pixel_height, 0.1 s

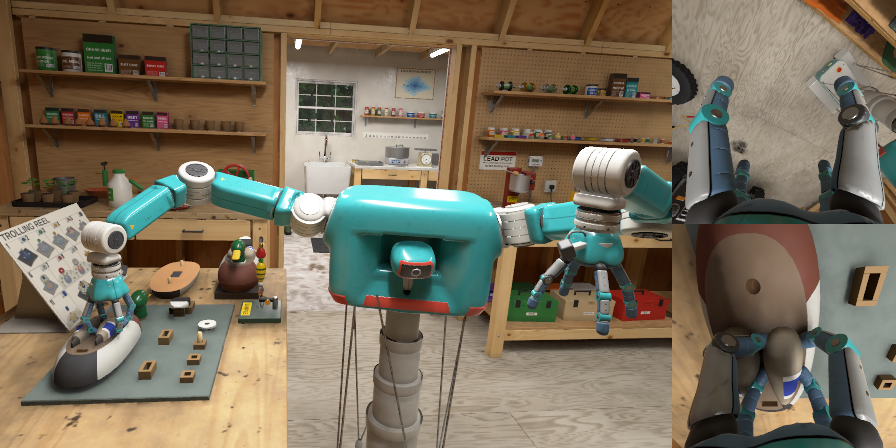R -504 484 934, -2 100 0, 76 1 -65, 45, tips 0 -29 122, 29 0 122, 0 29 121, -30 0 122. L 398 268 641, 0 100 -1, -99 0 13, 126, tips 0 73 123, 73 0 123, 0 -73 123, -73 0 123. Base. Camera 569, 1 23 97, 100 -4 0

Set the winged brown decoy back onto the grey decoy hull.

R110333066502500499485t500532481i457499471m500457470r544499469 L579306300500500500500 B500500500
